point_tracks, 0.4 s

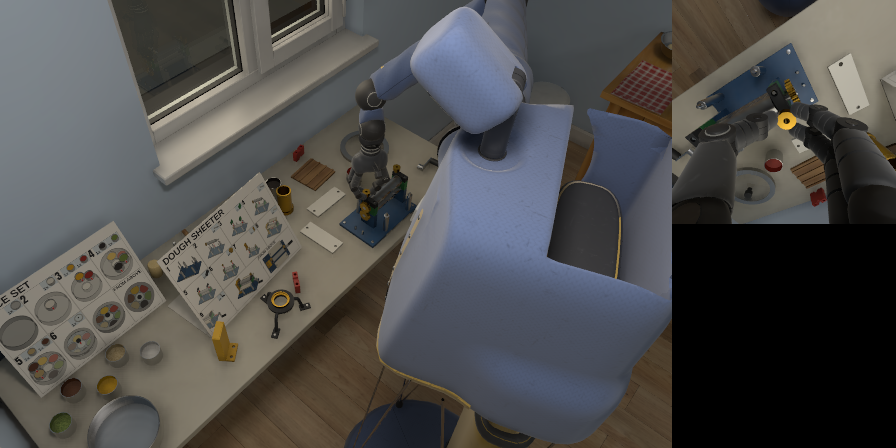R 102 -108 1868, -1 64 77, -97 19 -17, 14, tips 0 -19 176, 15 18 178, -15 18 178. Base. Camera 1523, 0 -64 -77
0: (368.5, 162.6, 1.776)
1: (371.6, 188.5, 1.871)
2: (361.5, 190.4, 1.865)
3: (0.000, -0.019, 0.176)
4: (0.015, 0.018, 0.178)
5: (-0.015, 0.018, 0.178)
base: (0.000, 0.000, 0.000)

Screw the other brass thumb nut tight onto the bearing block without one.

0: (368.4, 163.3, 1.775)
1: (370.7, 191.8, 1.863)
2: (362.0, 188.3, 1.872)
3: (0.000, -0.018, 0.175)
4: (0.015, 0.017, 0.178)
5: (-0.015, 0.016, 0.178)
